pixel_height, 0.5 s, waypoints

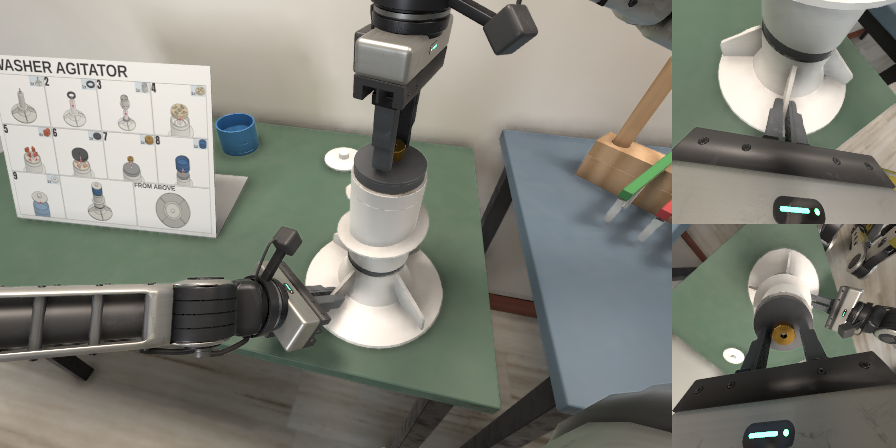R 62 205 317, 0 100 0, -50 0 -86, 40. L -5 433 266, 61 64 47, 61 0 -80, 6. Base. Head -22 46. Camera 471, 0 72 70, 100 0 0

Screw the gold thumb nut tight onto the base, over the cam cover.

R390145267500500500484 L331297038500500500501 B499500500
